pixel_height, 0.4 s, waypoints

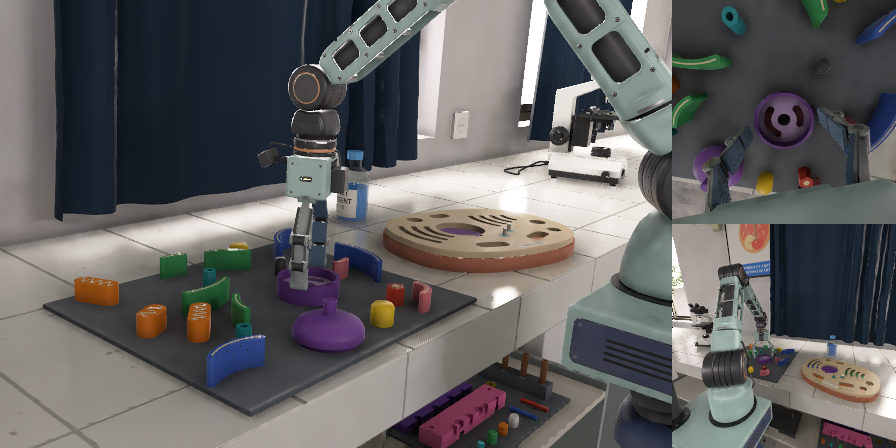R -24 349 1046, 0 100 0, 21 0 98, 110. Base. Camera 400, 1 25 97, 100 -5 0

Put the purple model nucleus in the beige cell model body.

R308275040500500500481 B500500500
